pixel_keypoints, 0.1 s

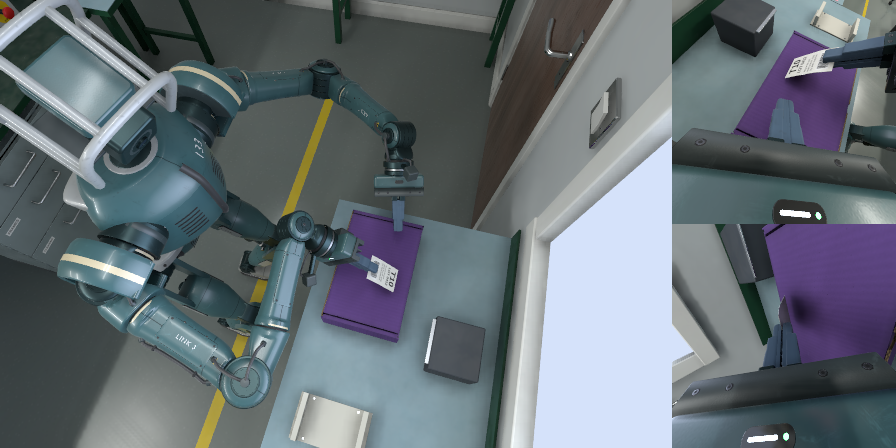R 80 99 919, 78 44 45, -57 18 81, 0. L 146 4 958, 3 97 24, -100 1 7, 0. Base. Camera 1024, -6 -41 -91

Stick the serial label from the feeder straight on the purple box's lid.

R485516520529548517521549522 L561425500555501500567501500 B500500500
